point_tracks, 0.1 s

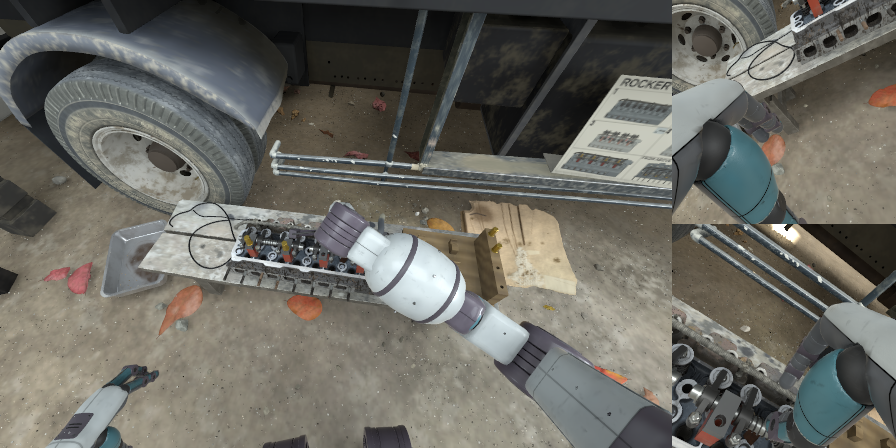R 8 37 744, 0 56 83, 14 -82 55, 16, tips 21 33 153, 23 83 154, 9 54 92. L -431 411 561, 0 57 82, 10 82 -57, 119, tips 21 13 152, 30 -130 154, 6 -130 154. Base. Head -6 55. Camera 1188, 0 -57 -82
0: (337.9, 211.1, 0.645)
1: (336.8, 241.2, 0.735)
2: (338.5, 230.7, 0.754)
3: (0.021, 0.033, 0.153)
4: (0.023, 0.083, 0.154)
5: (0.009, 0.054, 0.092)
10: (95.1, 414.1, 0.462)
11: (125.9, 454.0, 0.522)
12: (147.3, 375.0, 0.600)
13: (0.021, 0.013, 0.152)
14: (0.030, -0.130, 0.154)
15: (0.006, -0.130, 0.154)
base: (0.000, 0.000, 0.000)
head: (-0.100, 0.965)

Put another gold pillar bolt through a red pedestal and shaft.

0: (358.8, 210.7, 0.644)
1: (355.2, 240.6, 0.735)
2: (357.2, 230.3, 0.754)
3: (0.021, 0.032, 0.153)
5: (0.009, 0.054, 0.093)
10: (95.1, 414.0, 0.462)
11: (125.8, 454.1, 0.522)
12: (147.3, 375.0, 0.600)
